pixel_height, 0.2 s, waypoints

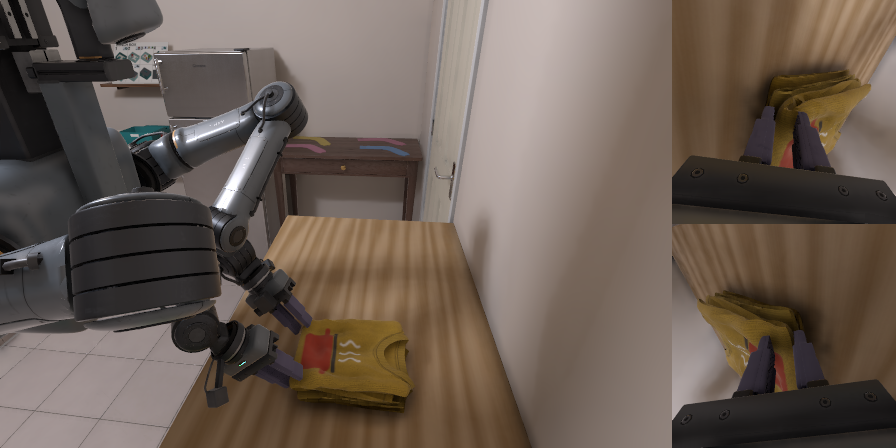R -94 556 444, 65 75 13, -75 65 4, 24. L -86 557 578, 64 75 -18, 75 -65 -5, 24. Base. Camera 624, -1 47 88, 100 2 0

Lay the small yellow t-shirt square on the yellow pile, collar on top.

R284373073501499505500 L296320073499500505500 B500500500
